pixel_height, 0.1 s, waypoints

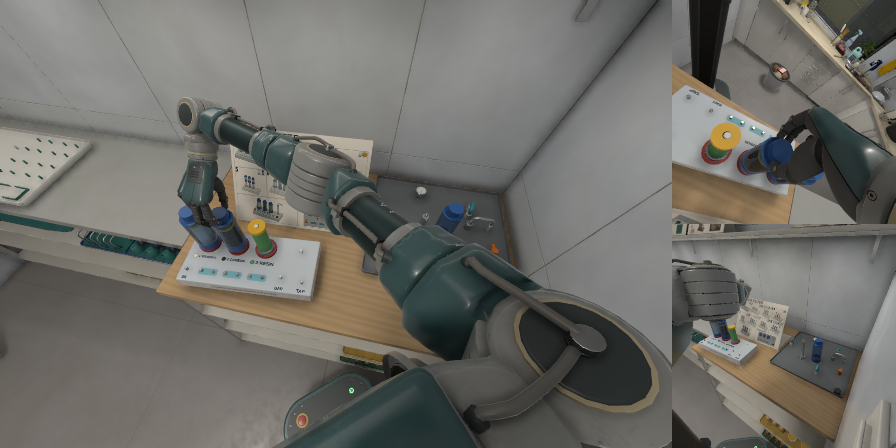R -288 522 386, 0 100 0, -25 0 -97, 34, tips 15 21 125, 24 70 126, 6 72 126, -10 40 66, -21 39 60. Base. Head -27 56. Camera 738, 0 83 56, 100 0 0

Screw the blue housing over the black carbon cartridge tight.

R218213213500517500485t501515496i499495498m500494497r500500497l501500497 B500500500 E500500
